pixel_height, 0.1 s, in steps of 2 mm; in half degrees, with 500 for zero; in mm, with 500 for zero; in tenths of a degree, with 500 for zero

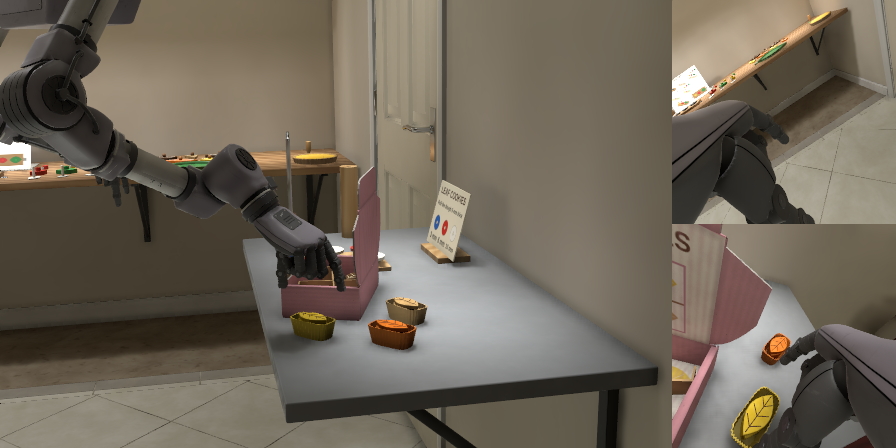R -53 376 1257, 10 99 13, 88 -3 -47, 61, tips 15 -5 124, 25 99 125, 5 43 75, -11 40 66, -27 38 60. L -568 356 2035, 9 98 16, 12 15 -98, 55, tips 15 1 125, 25 -94 126, 5 -44 74, -11 -40 66, -27 -38 59. Base. Camera 1247, -1 21 98, 100 3 0

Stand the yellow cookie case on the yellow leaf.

R309291429502500502501t500500500i500500500m500500500r500500500l500500500 L119194446500500500499t500500500i500500500m500500500r500500500l500500500 B500500500
